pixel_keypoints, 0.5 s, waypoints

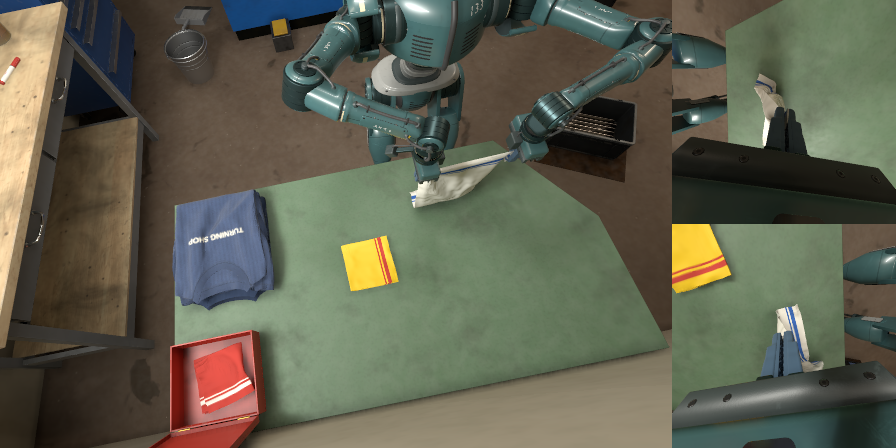R 227 -132 939, 8 29 95, -16 -94 30, 2. L 482 -185 939, 8 28 96, 16 94 -29, 2. Base. Camera 1843, -8 -38 -92

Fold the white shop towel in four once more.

R590443540583472537582465534 L692413538673444534671437532 B500500500
